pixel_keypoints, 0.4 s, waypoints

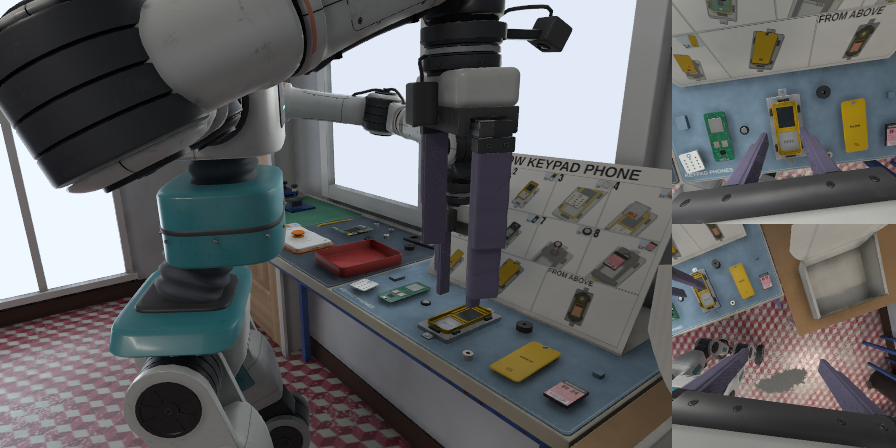R 113 29 440, 3 96 28, 8 28 -96, 128. L 212 121 807, 4 96 28, 55 21 -81, 57. Base. Camera 1187, -3 -96 -28

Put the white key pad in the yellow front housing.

R621352500 L587474553602578555570560548 B500500500
